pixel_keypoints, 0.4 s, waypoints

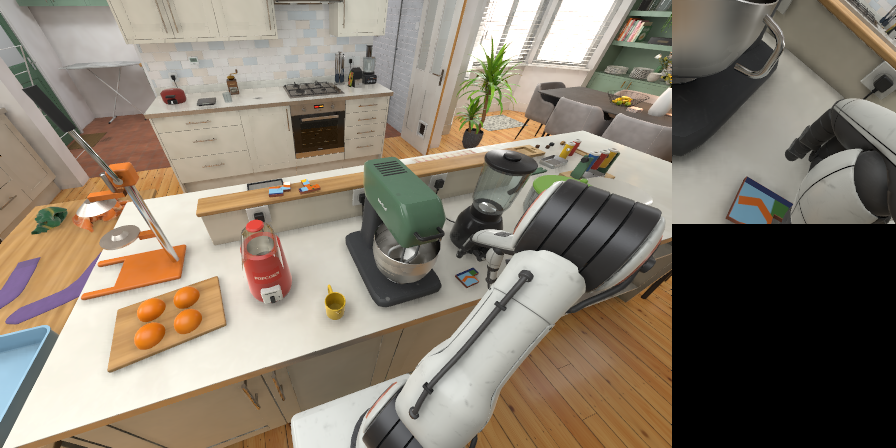R 466 148 855, 0 74 67, -36 -62 69, 87, tips 21 -9 176, 21 136 180, 9 62 106, -14 57 94, -30 55 85. Base. Head -17 41. Camera 742, 0 -75 -66

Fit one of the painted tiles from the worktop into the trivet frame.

R649533518646583525625554509t500509501i500486498m500499500r500500501l501500500 B500500500 E499500
